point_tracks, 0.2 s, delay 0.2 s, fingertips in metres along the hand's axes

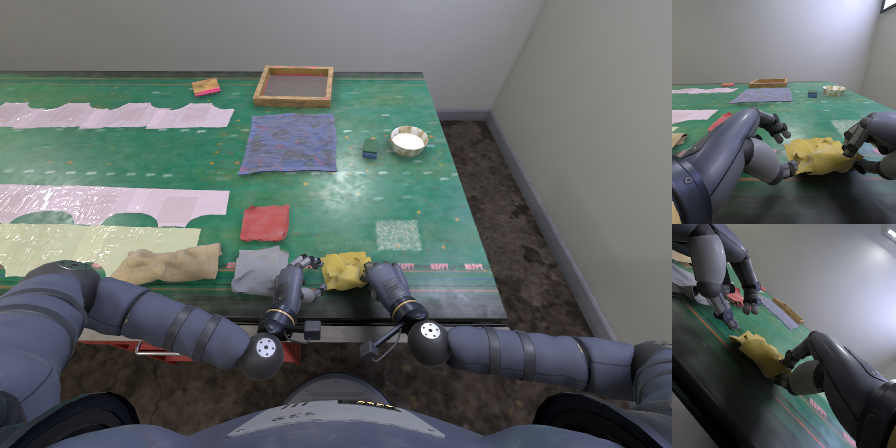R 76 134 663, -18 12 98, -33 -94 6, 0, tips 15 38 125, 25 50 126, 8 52 126, -10 43 56, -22 42 51. L -39 121 637, 54 1 84, 29 94 -20, 36, tips 15 -21 124, 24 -72 125, 6 -72 125, -10 -40 66, -21 -39 59. Base. Head 0 55. Camera 1499, 0 -57 -82
0: (384.3, 283.0, 0.546)
1: (367.8, 282.3, 0.662)
2: (365.1, 274.5, 0.663)
3 thumb: (0.015, 0.038, 0.125)
4 index: (0.025, 0.050, 0.126)
5 middle: (0.008, 0.052, 0.126)
6 ring: (-0.010, 0.043, 0.056)
7 little: (-0.022, 0.042, 0.051)
10: (282.3, 284.1, 0.536)
11: (321.8, 286.8, 0.632)
12: (315.1, 263.5, 0.643)
13 thumb: (0.015, -0.021, 0.124)
14 index: (0.024, -0.072, 0.125)
15 middle: (0.006, -0.072, 0.125)
16 ring: (-0.010, -0.040, 0.066)
17 little: (-0.021, -0.039, 0.059)
base: (0.000, 0.000, 0.000)
head: (0.001, 0.960)

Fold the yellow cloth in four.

0: (384.4, 282.7, 0.546)
1: (367.9, 282.1, 0.662)
2: (365.1, 274.2, 0.663)
3 thumb: (0.018, 0.065, 0.114)
4 index: (0.020, 0.038, 0.121)
5 middle: (0.005, 0.039, 0.119)
6 ring: (-0.010, 0.044, 0.056)
7 little: (-0.021, 0.041, 0.051)
10: (273.9, 257.7, 0.522)
11: (311.1, 274.9, 0.615)
12: (308.5, 250.6, 0.632)
